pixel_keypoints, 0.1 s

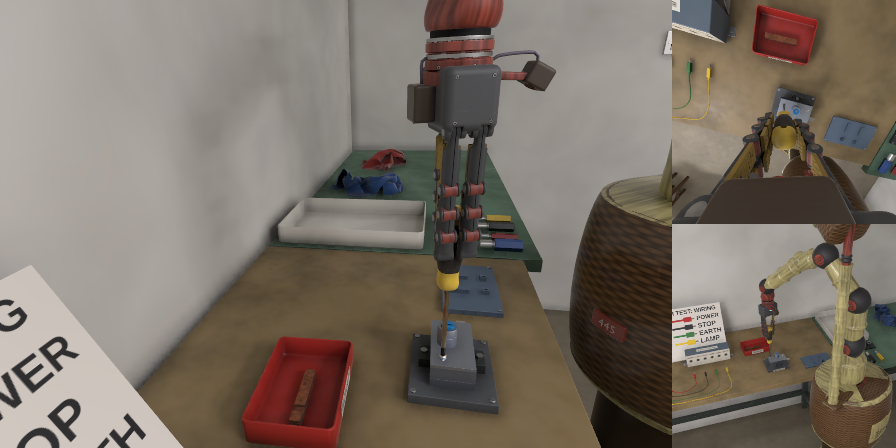R 128 11 476, 5 93 37, -8 -36 93, 31. Camera 412, -4 -93 -36

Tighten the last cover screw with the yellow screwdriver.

R618357504610521535613510473
